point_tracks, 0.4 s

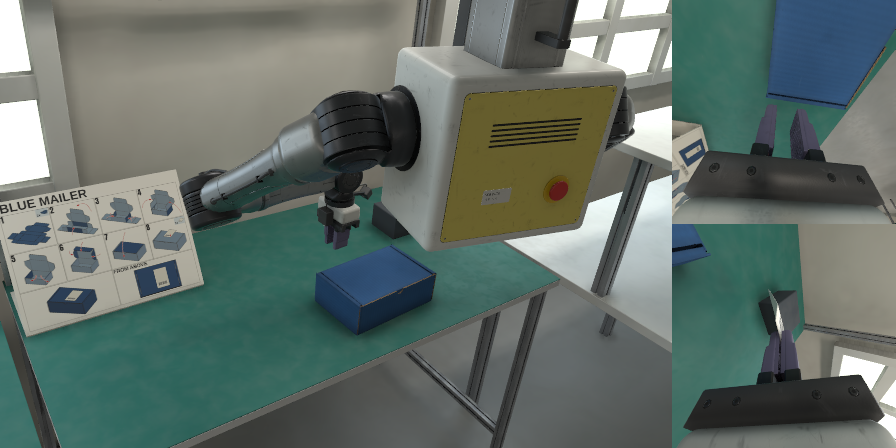R 255 -46 1635, -53 8 84, -24 -97 -6, 0. L 1 38 1462, -7 87 49, 62 42 -66, 21. Base. Camera 1733, 7 -87 -49
0: (462.9, 200.7, 1.534)
1: (431.8, 209.5, 1.636)
2: (430.0, 202.1, 1.634)
10: (338.9, 193.8, 1.403)
11: (340.6, 242.7, 1.448)
12: (330.0, 235.2, 1.475)
base: (0.000, 0.000, 0.000)

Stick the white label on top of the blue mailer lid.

0: (450.2, 220.2, 1.461)
1: (416.7, 224.7, 1.561)
2: (415.2, 217.1, 1.558)
10: (343.7, 193.8, 1.410)
11: (345.2, 242.5, 1.455)
12: (334.6, 235.0, 1.482)
